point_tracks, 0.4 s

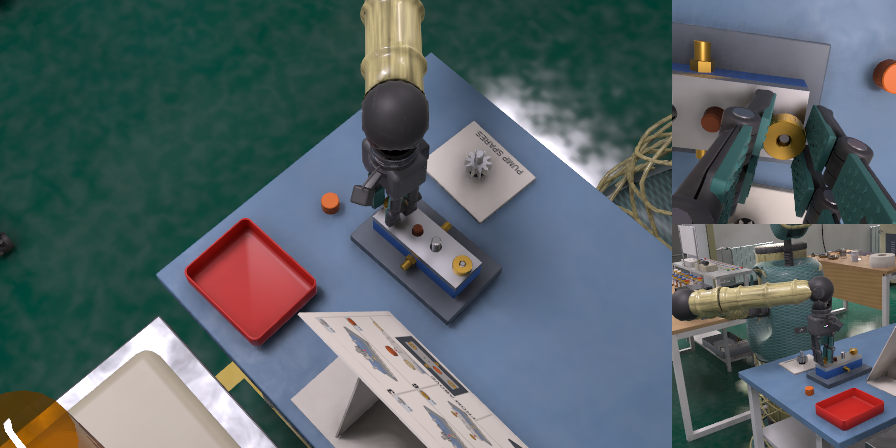R 83 -33 1433, 4 44 90, -58 -72 38, 24. Camera 1360, -4 -44 -89
0: (393.2, 159.1, 1.326)
1: (401.5, 211.4, 1.425)
2: (383.2, 189.7, 1.442)

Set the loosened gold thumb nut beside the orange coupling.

0: (392.6, 154.3, 1.314)
1: (399.6, 205.4, 1.415)
2: (384.5, 187.2, 1.429)
